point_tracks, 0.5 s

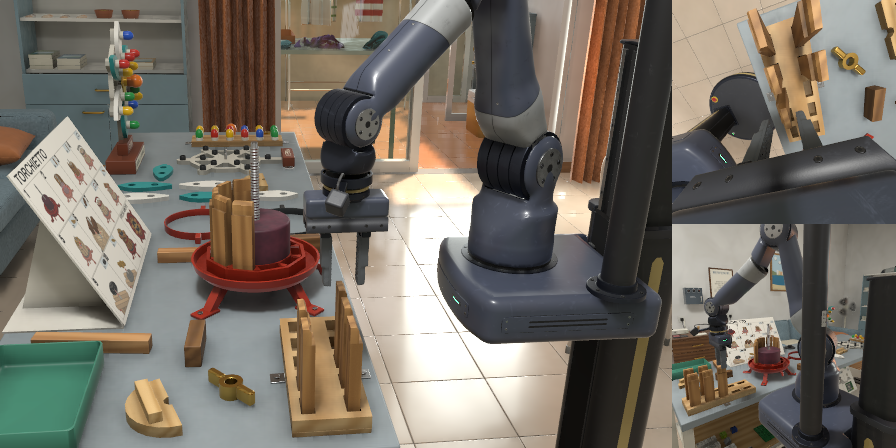R 10 72 1024, -3 93 36, -99 3 -14, 36. Base. Camera 587, 2 -94 -35
0: (345.0, 193.4, 0.982)
1: (362.0, 273.6, 1.028)
2: (322.6, 275.1, 1.020)
base: (0.000, 0.000, 0.000)

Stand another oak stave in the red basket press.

0: (344.9, 221.4, 0.996)
1: (361.6, 299.7, 1.041)
2: (322.6, 301.2, 1.033)
base: (0.000, 0.000, 0.001)
